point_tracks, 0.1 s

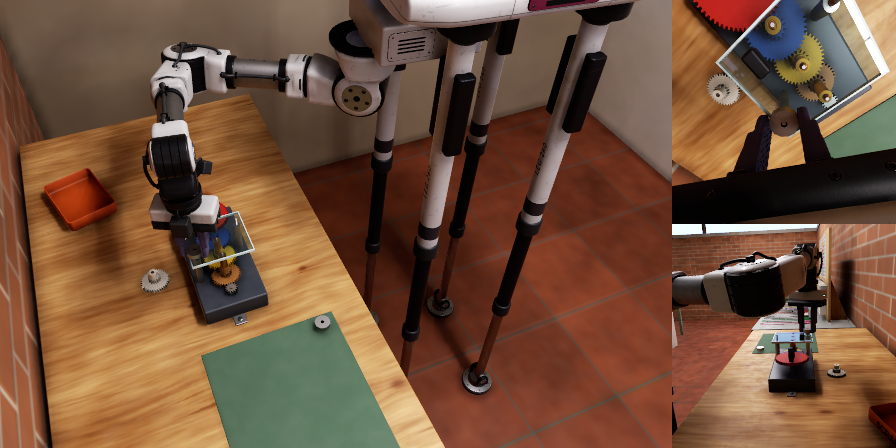R -262 46 1149, -1 69 73, 100 5 -4, 29. Base. Camera 1850, 1 -69 -73
0: (182.3, 201.8, 1.062)
1: (180.2, 247.4, 1.149)
2: (206.3, 248.8, 1.148)
base: (0.000, 0.000, 0.000)

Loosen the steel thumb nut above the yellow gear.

0: (182.3, 201.8, 1.061)
1: (177.6, 247.3, 1.150)
2: (209.0, 248.9, 1.148)
